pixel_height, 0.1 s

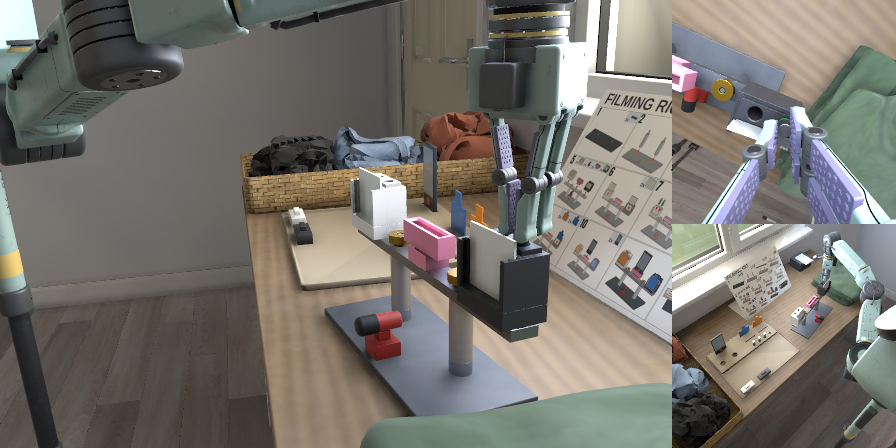R 158 165 540, 0 100 0, 68 0 -73, 11. Base. Camera 376, -1 29 96, 100 5 0

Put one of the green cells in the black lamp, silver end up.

R521221205500500500489 B500500500
